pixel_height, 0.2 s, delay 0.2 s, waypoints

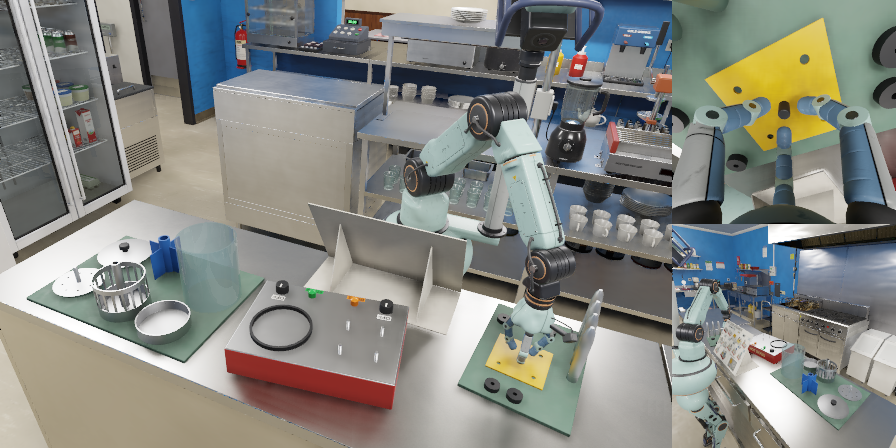R 468 811 815, 0 100 0, -100 0 -7, 33, tips 0 -25 146, 21 12 146, -21 13 147. Base. Camera 852, 2 50 86, 100 -3 0

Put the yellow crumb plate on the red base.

R521353033500500500500t500501499i500499499m500499499 B500500500
